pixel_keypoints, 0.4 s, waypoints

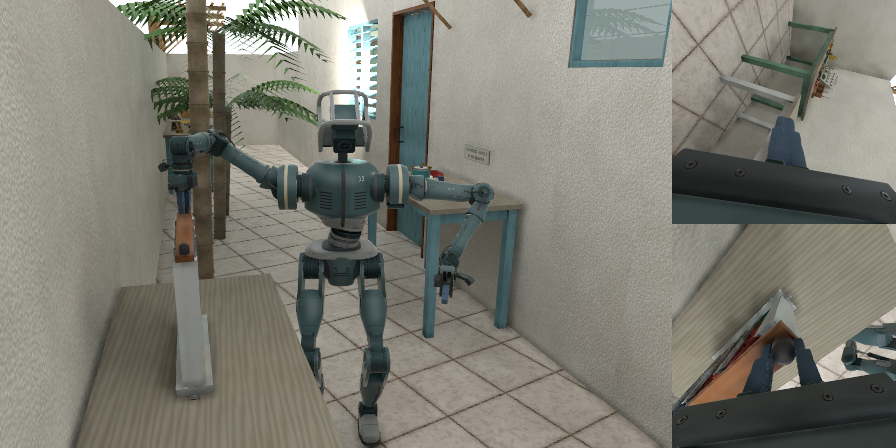R -502 -50 1808, -2 96 27, 25 -26 93, 26. L 375 261 1880, -23 57 -79, -8 -82 -57, 0. Base. Camera 865, 0 -96 -27

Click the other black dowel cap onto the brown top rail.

R347430501347483509350482495 L609578500607608500607614500 B500500500
